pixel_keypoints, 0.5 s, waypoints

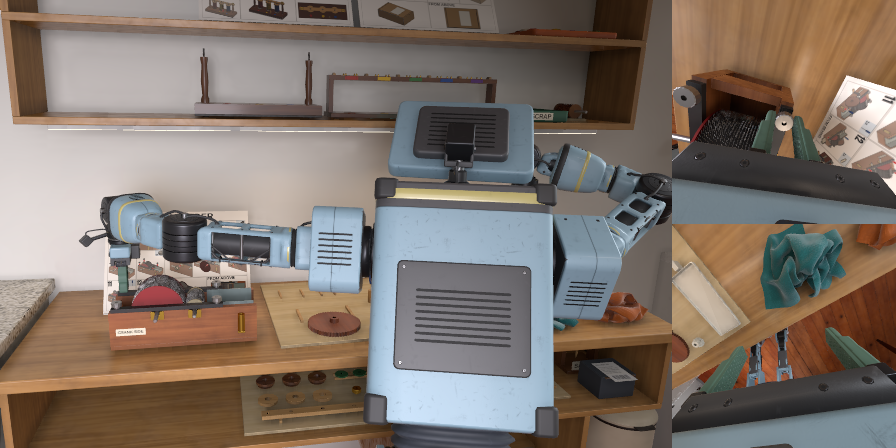R 486 30 1505, -2 97 24, 99 5 -9, 110. L -561 163 1497, -3 97 24, -27 -24 93, 24. Base. Camera 654, 2 -97 -24

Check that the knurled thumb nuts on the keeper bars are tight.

R685449500 L286525500289588495287594503 B500500500
